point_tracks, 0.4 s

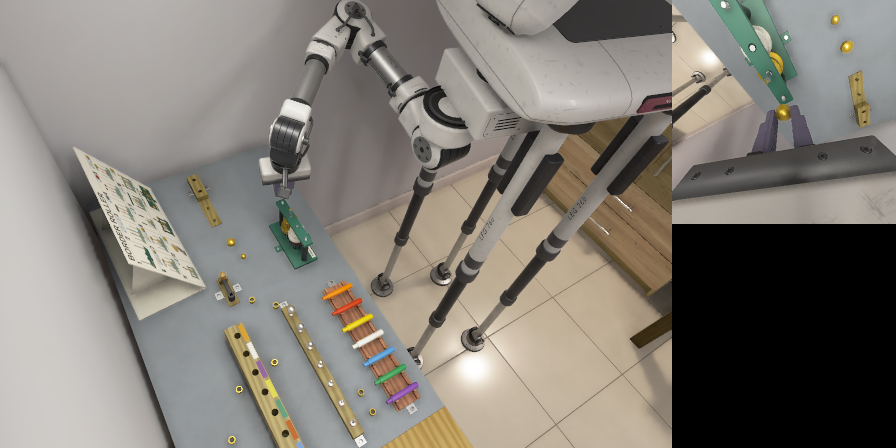R -131 -84 1164, -14 44 89, -96 16 -23, 19. Base. Camera 1056, 10 -58 -81
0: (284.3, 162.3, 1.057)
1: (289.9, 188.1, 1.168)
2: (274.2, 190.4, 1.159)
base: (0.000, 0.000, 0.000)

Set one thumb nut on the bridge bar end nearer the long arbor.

0: (283.6, 168.9, 1.076)
1: (285.4, 194.2, 1.185)
2: (277.6, 195.4, 1.180)
